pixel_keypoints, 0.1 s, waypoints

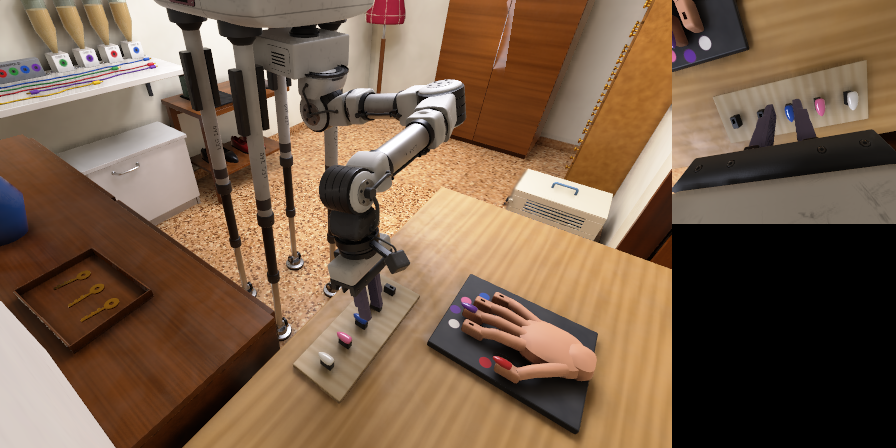R 60 143 598, 19 86 47, -62 48 -62, 25. Base. Camera 1353, 2 -78 -62

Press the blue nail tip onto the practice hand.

R513537515532609514518633514 B500500500
